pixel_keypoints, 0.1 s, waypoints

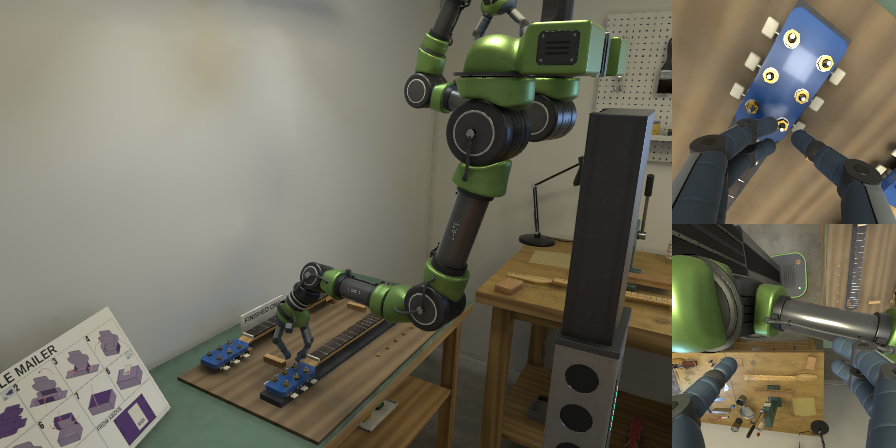R 436 -464 1390, 11 98 14, -83 2 56, 90, tips 0 -54 146, 12 53 147, -12 53 147. L -114 350 1422, 0 96 27, -99 -4 14, 13, tips 0 16 146, 12 -14 147, -12 -15 146. Base. Camera 1672, 1 -96 -27

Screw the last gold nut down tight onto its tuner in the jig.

R661166499686230498642242501t500500500i500500500m500500500 L454631492450691492459693493t500500499m500500500 B500500500
